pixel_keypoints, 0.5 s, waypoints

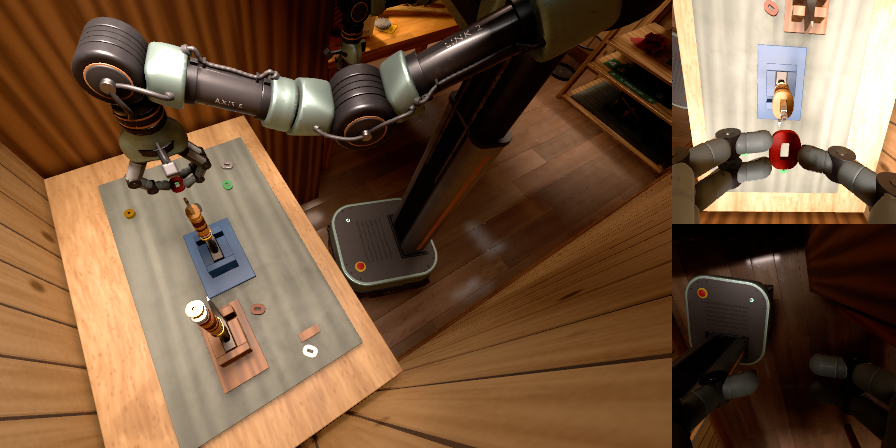R 41 -454 1025, -2 48 88, -40 -81 43, 37, tips 0 -28 129, 12 27 130, -12 26 131. L -284 -70 568, -12 50 86, -85 40 -35, 18, tips 0 19 130, 12 -16 130, -12 -16 131. Base. Camera 1547, 9 -48 -87

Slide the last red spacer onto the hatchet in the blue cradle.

R514236500516299498507280502t500500500i500500500m500500500 L323381501339454506353446498t500495498i500504498m500505498 B500500500
